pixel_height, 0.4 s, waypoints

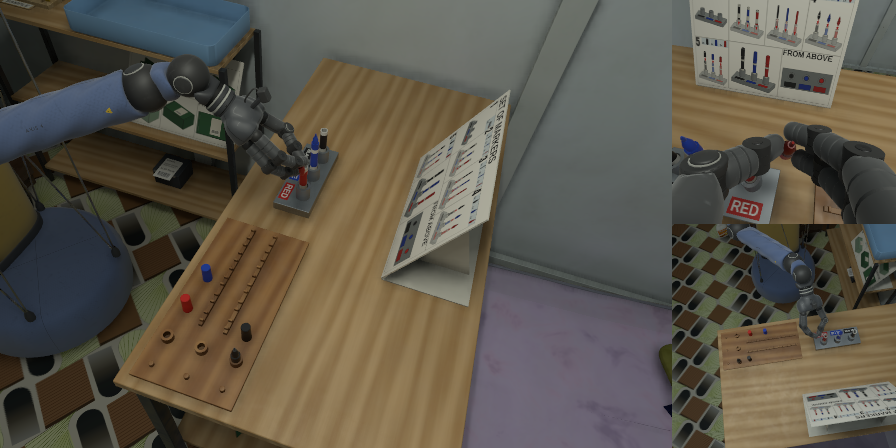R -22 704 777, 78 61 -12, -16 1 -99, 2, tips 0 -11 176, 15 9 177, -15 19 178. Base. Camera 886, 6 76 65, 100 -8 0

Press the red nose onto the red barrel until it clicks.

R308144182501494500498t500507497i500499500m500491497 B500500500
